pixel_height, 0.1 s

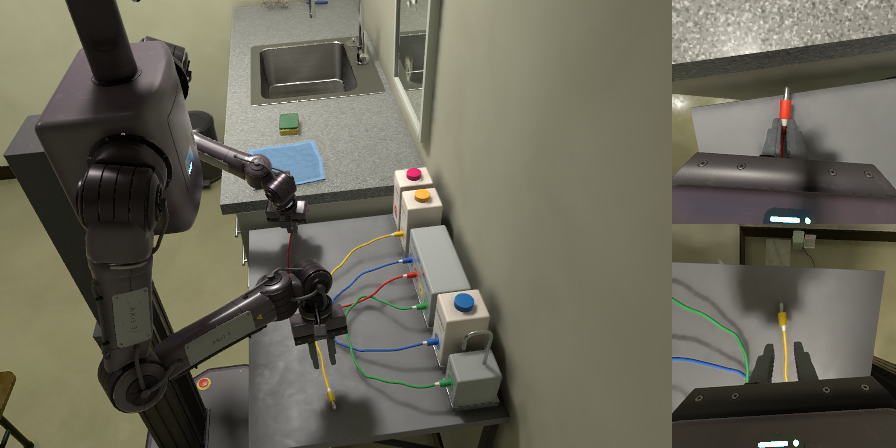R -71 971 642, 7 97 -25, -97 0 -25, 26. L -174 1028 1127, 3 95 31, 99 0 -11, 7. Base. Camera 1057, -3 67 74, 100 5 0

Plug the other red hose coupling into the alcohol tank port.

R323359087 L297219059500521500493 B500500500
